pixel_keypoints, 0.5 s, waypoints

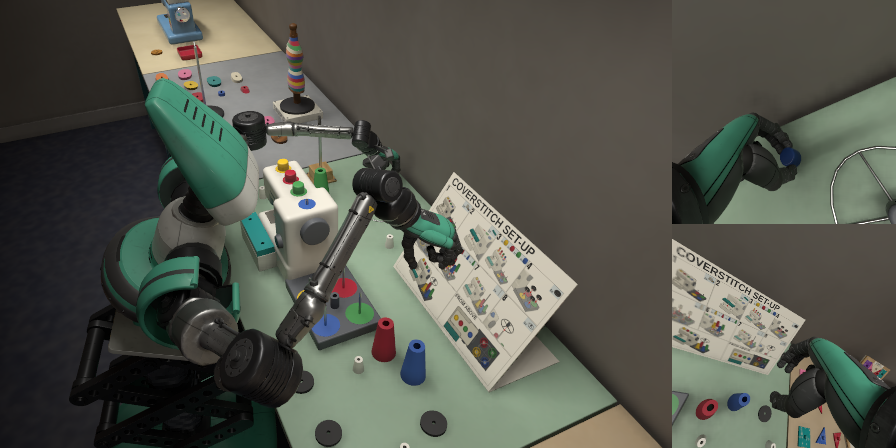R 168 69 995, 1 77 63, 99 -11 11, 37, tips 15 21 124, 24 73 126, 7 73 125, -10 41 65, -21 39 60. L 163 -143 1735, -1 77 63, -78 39 -49, 22, tips 15 -26 124, 24 -64 126, 6 -62 125, -10 -40 64, -21 -39 58. Base. Camera 1008, 0 -77 -63

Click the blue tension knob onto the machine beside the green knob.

R596477500t500500500i500500500m500500500r500500500l500500500 L552372486547424489552420485t502486497i499508498m500505498r499500494l500499496 B500500500
